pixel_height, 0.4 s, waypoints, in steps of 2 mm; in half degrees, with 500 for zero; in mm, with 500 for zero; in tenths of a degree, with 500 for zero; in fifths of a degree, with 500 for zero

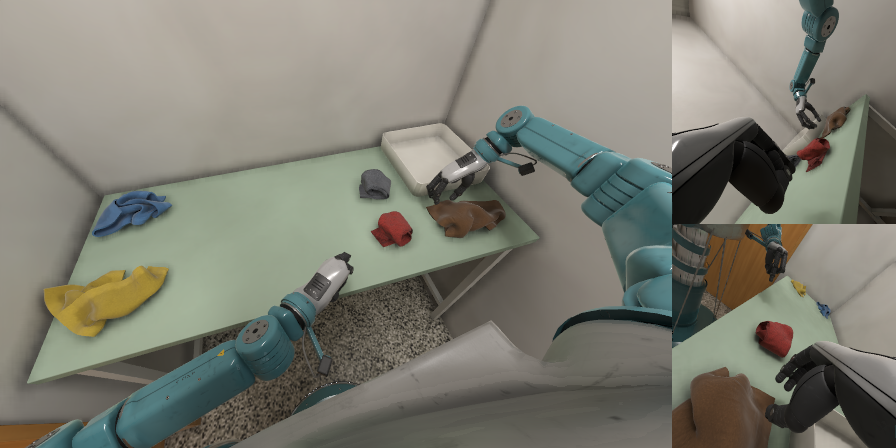R 305 487 473, 0 100 -1, -99 0 -11, 32, tips 14 23 124, 23 71 126, 3 70 126. L 27 474 240, 38 74 55, -43 67 -61, 0, tips 21 -44 80, 17 -48 125, 6 -44 75. Base. Head -22 52. Camera 1356, 0 79 61, 100 0 0

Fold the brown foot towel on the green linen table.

R443199428501499500499t501500501i499499500m501500500 L347270441t500500500i500500500m499500501 B501500500 E501500
